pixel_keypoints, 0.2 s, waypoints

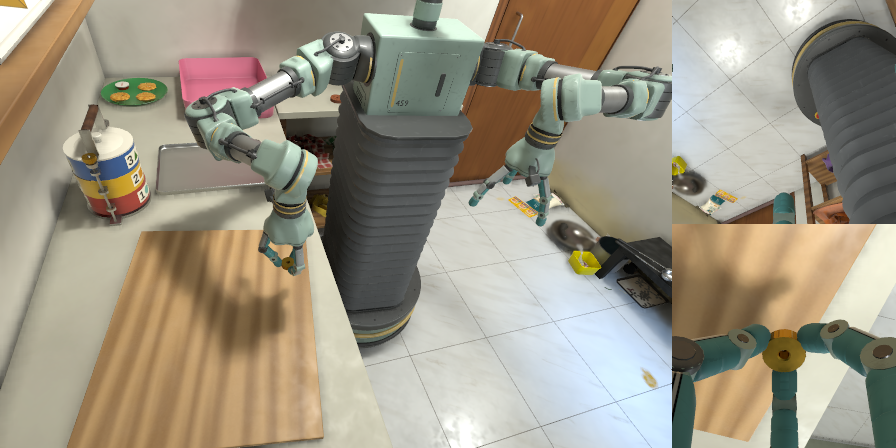R -101 80 780, -11 72 69, 99 7 8, 21, tips 0 -18 146, 16 9 146, -16 10 146. L 384 -55 834, -10 72 69, -98 5 -20, 142, tips 0 82 147, 71 -41 147, -71 -41 147. Base. Camera 732, 10 -72 -69

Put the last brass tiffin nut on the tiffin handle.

R434450512429514513441517510t500514494i483490490m518489490 L694395500637464500700460500 B500500500
